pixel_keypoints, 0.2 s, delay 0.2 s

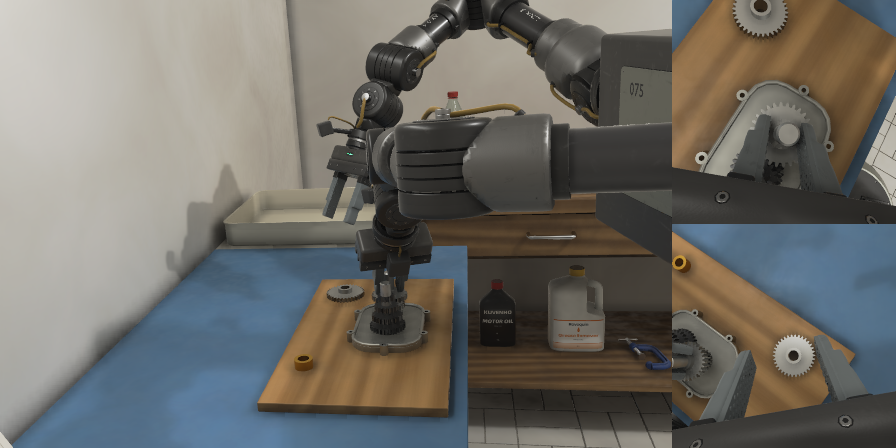R 7 -18 1248, -33 94 -3, -59 -19 78, 54. L 87 99 1134, -1 67 74, 99 -12 12, 25. Camera 511, -8 -96 -28

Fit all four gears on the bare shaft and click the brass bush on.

R525395501 L557514499569583500534589498
